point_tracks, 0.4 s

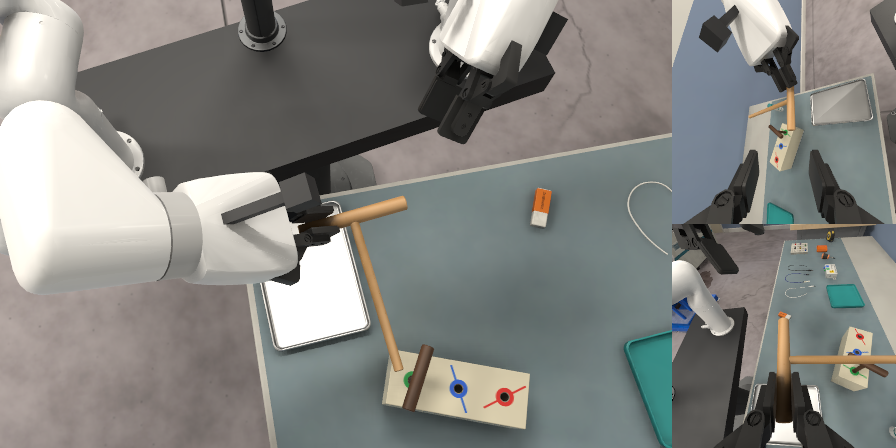R -26 1 636, 74 -6 67, 27 94 -22, 15. L 113 -115 600, -41 82 39, -19 -50 85, 52. Camera 1698, 0 -30 -95
0: (209.3, 231.6, 0.555)
1: (305.6, 208.4, 0.640)
2: (314.4, 239.4, 0.632)
10: (514.2, -12.0, 0.553)
11: (437.8, 94.8, 0.631)
12: (463.2, 119.2, 0.570)

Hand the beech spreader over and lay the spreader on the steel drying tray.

0: (195.1, 224.9, 0.644)
1: (281.9, 211.3, 0.728)
2: (286.7, 228.0, 0.723)
10: (542.6, -70.2, 0.547)
11: (455.7, 39.6, 0.641)
12: (497.3, 70.0, 0.549)
